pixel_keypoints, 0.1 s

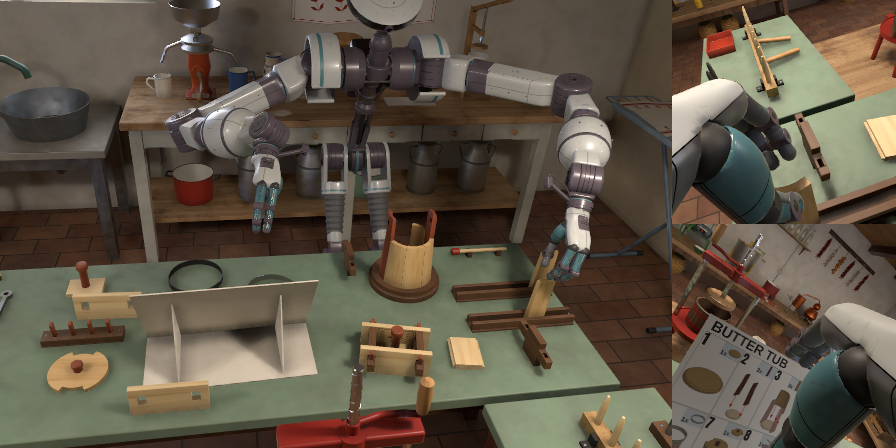R -176 -6 1503, -11 98 15, 3 15 -99, 119, tips 21 -14 152, 30 130 154, 6 130 155. L 574 117 1598, -39 79 47, -17 -57 81, 35, tips 21 -30 153, 34 -86 155, 10 -86 154. Base. Camera 1121, 5 -84 -54

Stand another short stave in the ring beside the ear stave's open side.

R434424500t500500500i500500500m500500500 L737519506707562503715580507t500500501i500501500m500502500 B500500500
